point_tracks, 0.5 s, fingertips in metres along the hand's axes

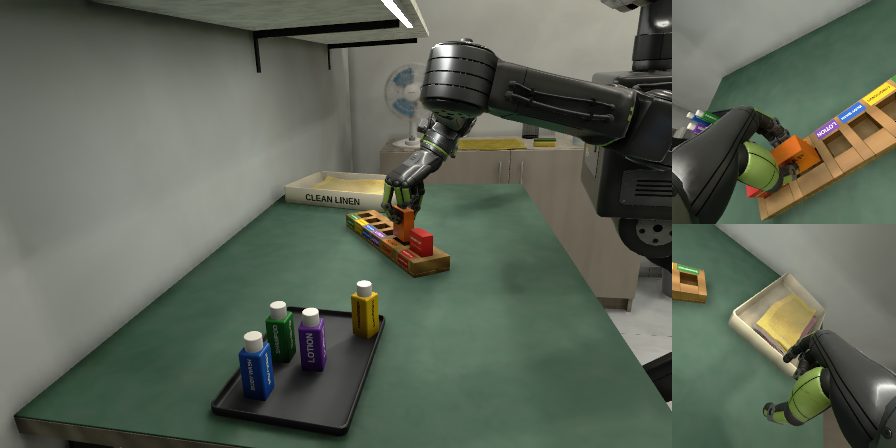R 290 -200 1293, 5 95 32, -93 -7 35, 41, tips 15 8 124, 15 85 125, 6 44 75, -10 40 66, -21 39 59. L 141 -17 958, 4 94 33, 95 -13 27, 20, tips 16 -28 124, 24 -63 125, 7 -63 125, -10 -43 56, -22 -42 51. Base. Camera 382, -5 -95 -32
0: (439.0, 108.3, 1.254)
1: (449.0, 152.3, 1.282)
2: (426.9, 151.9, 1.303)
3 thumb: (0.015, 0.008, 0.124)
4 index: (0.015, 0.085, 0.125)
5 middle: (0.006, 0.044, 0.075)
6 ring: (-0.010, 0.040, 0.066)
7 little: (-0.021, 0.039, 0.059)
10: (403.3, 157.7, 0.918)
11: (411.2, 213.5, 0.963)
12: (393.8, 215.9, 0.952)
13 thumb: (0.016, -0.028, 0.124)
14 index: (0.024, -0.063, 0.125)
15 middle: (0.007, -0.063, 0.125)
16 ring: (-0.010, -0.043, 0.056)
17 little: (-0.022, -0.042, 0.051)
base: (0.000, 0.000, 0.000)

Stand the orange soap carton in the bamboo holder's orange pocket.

0: (439.0, 108.3, 1.255)
1: (448.9, 152.3, 1.282)
2: (427.0, 151.9, 1.303)
5 middle: (0.006, 0.043, 0.074)
6 ring: (-0.010, 0.040, 0.065)
10: (403.6, 165.2, 0.923)
11: (408.1, 220.8, 0.965)
12: (397.2, 222.3, 0.959)
13 thumb: (0.017, -0.039, 0.121)
14 index: (0.023, -0.058, 0.124)
15 middle: (0.006, -0.058, 0.123)
16 ring: (-0.010, -0.043, 0.055)
17 little: (-0.021, -0.041, 0.052)
